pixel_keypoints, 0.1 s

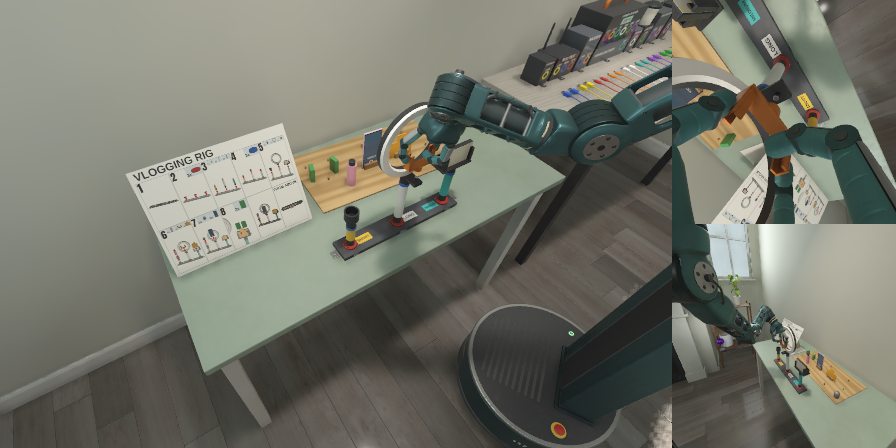R 215 -152 853, -9 51 86, -52 71 -48, 56, tips 0 -53 152, -7 -4 134, -42 24 152. Base. Camera 846, 0 -65 -76

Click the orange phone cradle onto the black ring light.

R605353512593397506583421515t500547483i500500499m553469468 B500500500
